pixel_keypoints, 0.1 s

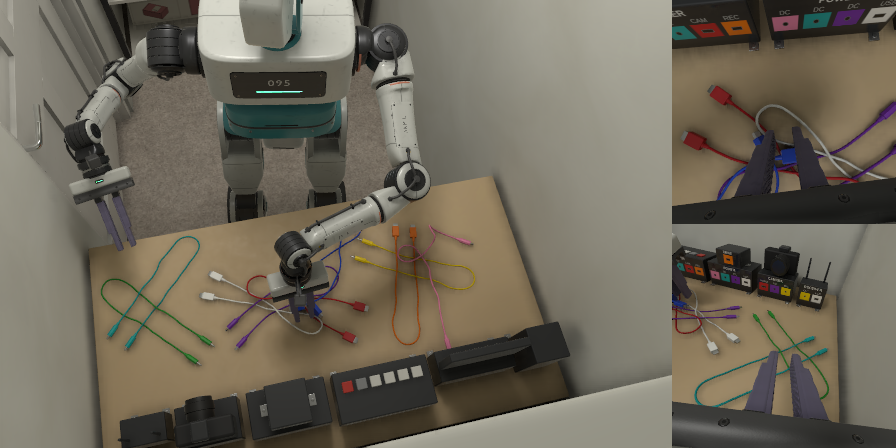R -484 44 1364, 31 93 18, -92 34 -19, 18. L -77 215 1418, 4 63 78, -95 26 -15, 24. Base. Camera 2255, 5 -37 -93

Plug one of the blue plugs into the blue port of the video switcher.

R271454500 L463591505458636504476628504
